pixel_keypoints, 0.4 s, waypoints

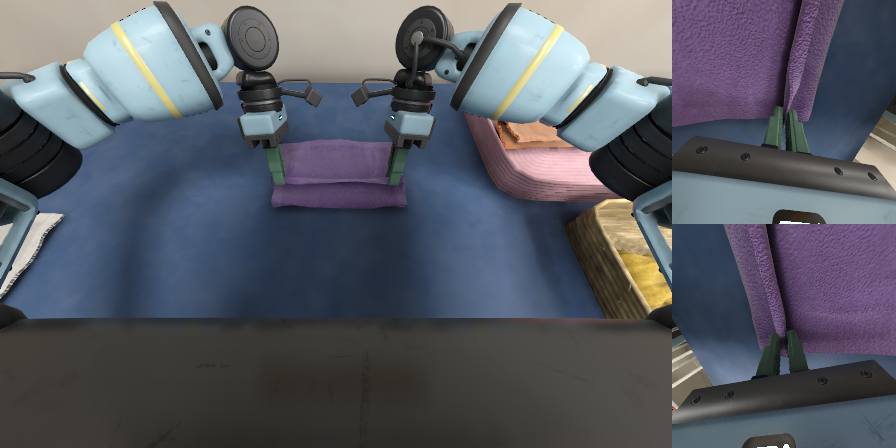R 113 -94 445, -8 81 58, -2 -58 81, 12. L -112 -94 445, 7 81 58, -2 58 -81, 7. Base. Head 0 61. Camera 374, 0 -48 -88

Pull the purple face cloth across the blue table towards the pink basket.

R571326497557431500554419509 L428326495441431492446418514 B500500500
